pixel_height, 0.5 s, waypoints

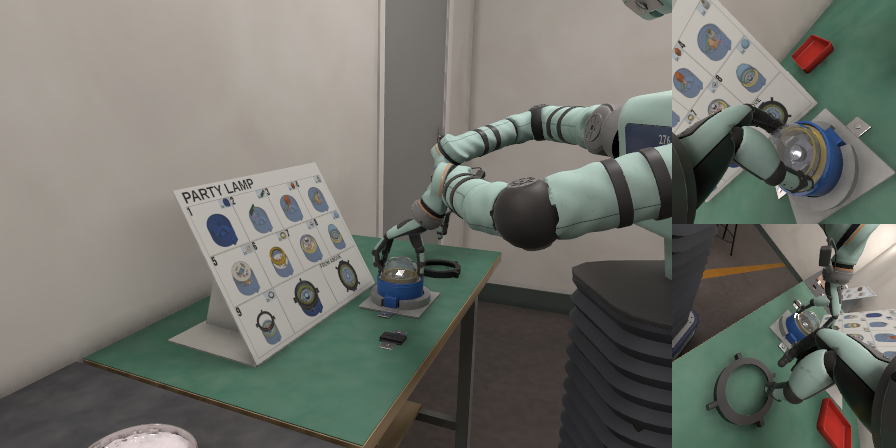R 245 305 1188, 0 100 0, -43 0 -90, 15, tips 13 20 104, 13 59 105, 6 36 63. L 127 331 1001, 0 100 0, 91 0 -42, 68, tips 12 1 104, 18 -82 106, 3 -78 105. Camera 401, 0 23 97, 100 1 0

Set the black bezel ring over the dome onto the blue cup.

R441231096500500500501t500500500i500500500m500500500 L400253102500500500512t500506500i500496499m500491500
